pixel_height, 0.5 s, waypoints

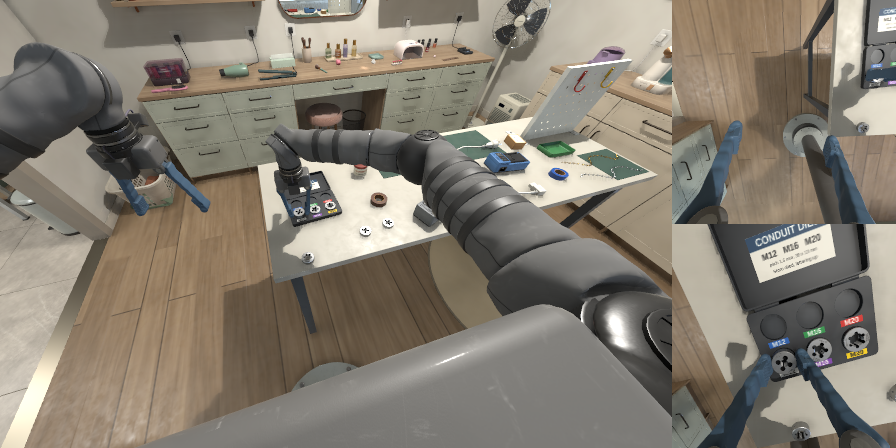R -126 566 515, 0 100 0, 98 0 21, 37. L -371 373 352, 0 100 0, 100 0 8, 124. Camera 601, 0 78 63, 100 0 0

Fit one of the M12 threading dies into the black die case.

R298210032500500500510 L172205228
